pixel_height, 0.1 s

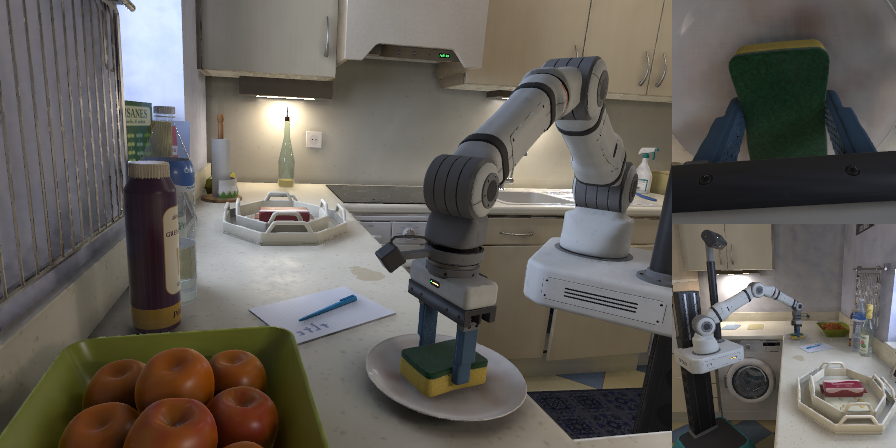R 150 288 511, 1 100 0, -42 0 91, 59. Camera 320, 1 22 98, 100 -4 0

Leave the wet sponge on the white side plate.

R442358033500500500517
